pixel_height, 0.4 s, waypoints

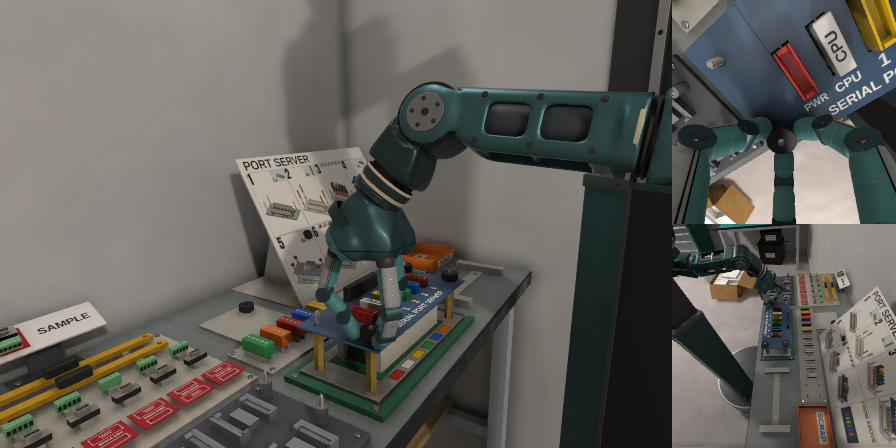R 36 231 463, 1 100 -1, 98 -1 -21, 23, tips 0 -21 151, 16 9 151, -17 10 151. Base. Camera 320, -1 22 98, 100 3 0

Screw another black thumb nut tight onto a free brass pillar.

R370328090500460501501t500500500i500500500m500501500 B500500500
